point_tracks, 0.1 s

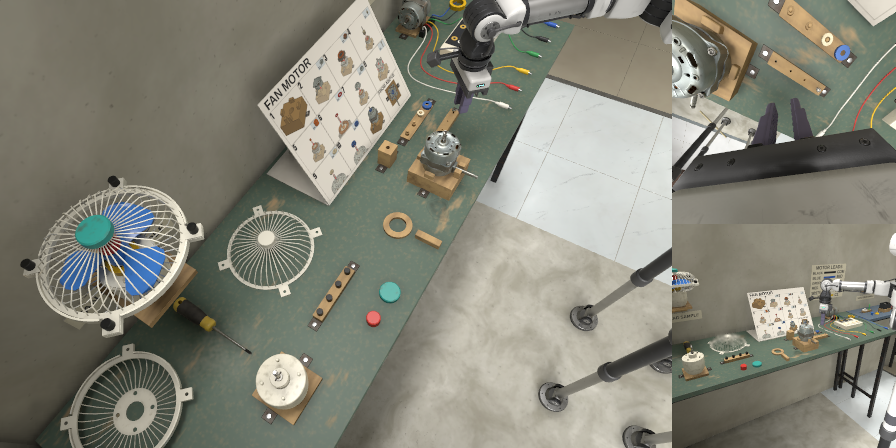R 298 -286 1057, 5 50 87, -21 -84 50, 20. Base. Camera 913, -6 -50 -87
0: (471.4, 61.6, 0.953)
1: (463.4, 108.6, 1.047)
2: (457.6, 96.7, 1.067)
base: (0.000, 0.000, 0.000)

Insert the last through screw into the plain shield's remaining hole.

0: (466.0, 57.8, 0.999)
1: (459.1, 102.9, 1.093)
2: (453.6, 91.6, 1.113)
